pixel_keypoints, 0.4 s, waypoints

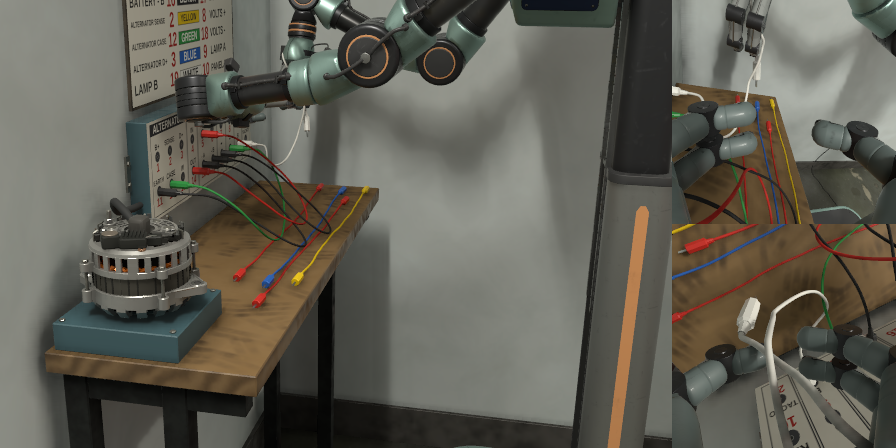R -89 -245 1747, -11 99 7, -50 1 -87, 18, tips 0 -18 130, 12 17 131, -12 17 131. L -118 -221 1570, 49 -5 87, 86 -13 -49, 36, tips 0 27 130, 12 -26 130, -12 -26 131. Base. Camera 501, 1 -95 -30

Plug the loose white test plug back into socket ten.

R458264523460347532451347529t500500500i500501500m500500500 L401320500451322499425331501t500500500i500500500m500500500 B500500500
